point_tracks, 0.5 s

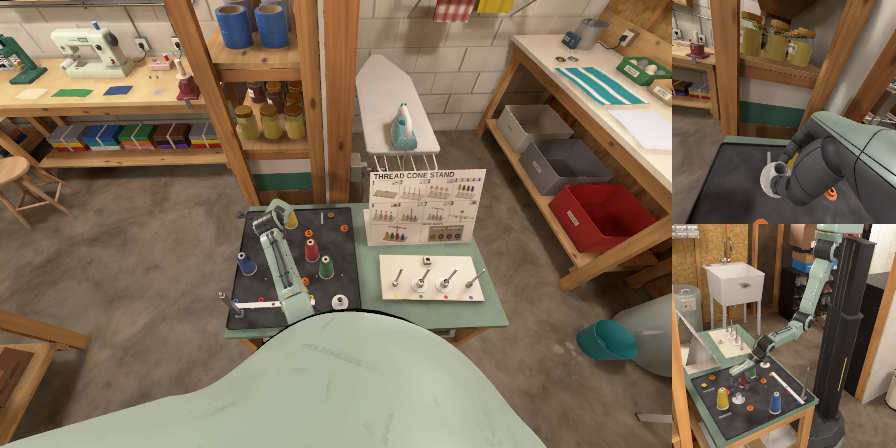R -247 -12 1022, -34 39 86, 35 -79 50, 9, tips 20 36 148, 21 74 150, 8 54 76, -14 51 68. Base. Head 12 54. Camera 1747, 0 -58 -81
0: (275.5, 205.9, 0.919)
1: (269.2, 222.7, 1.015)
2: (272.7, 216.9, 1.029)
3: (0.020, 0.036, 0.148)
4: (0.021, 0.074, 0.150)
5: (0.008, 0.054, 0.076)
6: (-0.014, 0.051, 0.068)
base: (0.000, 0.000, 0.000)
head: (0.201, 0.949)

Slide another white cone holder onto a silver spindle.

0: (306.0, 206.9, 0.865)
1: (297.0, 223.3, 0.964)
2: (299.6, 219.1, 0.974)
3: (0.021, 0.049, 0.145)
4: (0.023, 0.062, 0.146)
